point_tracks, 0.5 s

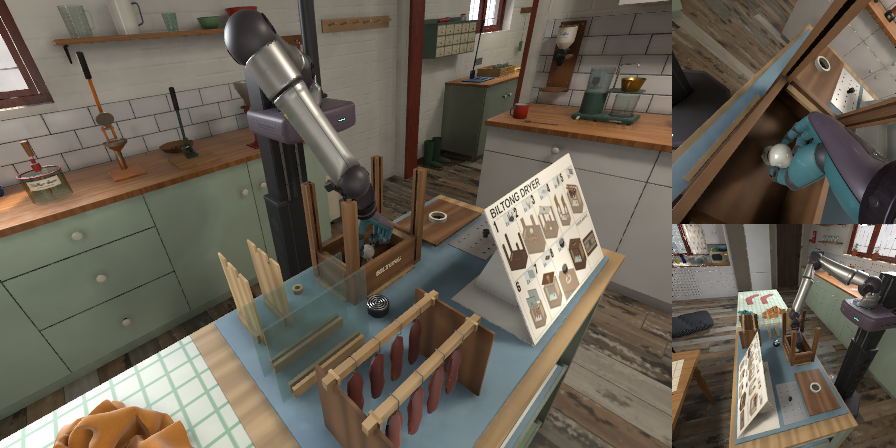R 88 70 899, -11 92 37, 72 -18 67, 20, tips 15 21 125, 15 69 126, 6 44 74, -10 40 66, -21 39 59. Base. Camera 597, -8 -86 -51
0: (373.3, 207.4, 0.855)
1: (361.8, 250.0, 0.885)
2: (371.5, 246.7, 0.912)
3: (0.015, 0.021, 0.125)
4: (0.015, 0.069, 0.126)
5: (0.006, 0.044, 0.074)
6: (-0.010, 0.040, 0.066)
7: (-0.021, 0.039, 0.059)
base: (0.000, 0.000, 0.000)

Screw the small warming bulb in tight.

0: (375.4, 214.5, 0.821)
1: (363.2, 247.3, 0.899)
2: (370.9, 251.2, 0.890)
3: (0.017, 0.045, 0.119)
4: (0.018, 0.049, 0.119)
5: (0.006, 0.044, 0.068)
6: (-0.010, 0.040, 0.060)
7: (-0.020, 0.040, 0.055)
